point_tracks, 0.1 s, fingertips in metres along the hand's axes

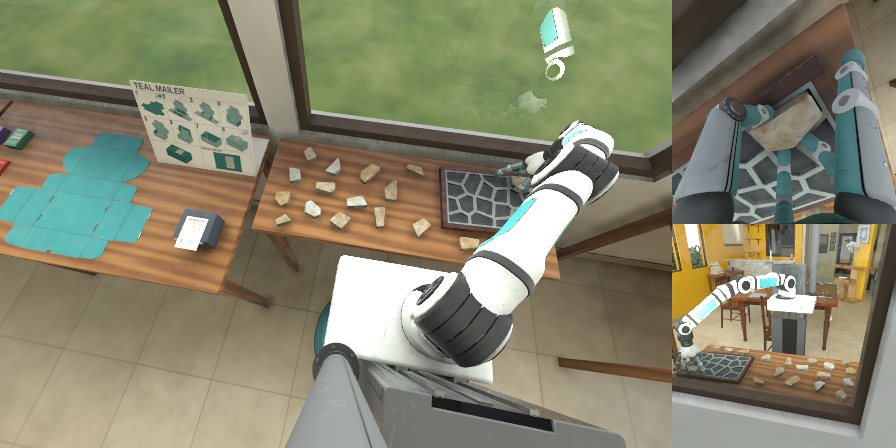R 711 -160 997, 0 39 92, -11 91 -39, 46, tips 0 -32 146, 94 -30 144, 17 24 146, -18 25 146, -89 -29 145. Base. Camera 895, 0 -39 -92
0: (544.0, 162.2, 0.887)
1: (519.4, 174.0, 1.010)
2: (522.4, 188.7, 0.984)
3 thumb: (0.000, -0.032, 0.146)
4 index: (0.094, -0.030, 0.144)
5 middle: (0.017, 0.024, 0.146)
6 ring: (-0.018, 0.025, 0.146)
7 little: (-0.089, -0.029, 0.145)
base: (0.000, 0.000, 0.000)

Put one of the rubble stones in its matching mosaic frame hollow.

0: (544.8, 161.6, 0.883)
1: (520.0, 173.4, 1.007)
2: (523.1, 188.4, 0.981)
4 index: (0.096, -0.030, 0.143)
5 middle: (0.017, 0.025, 0.146)
6 ring: (-0.019, 0.026, 0.146)
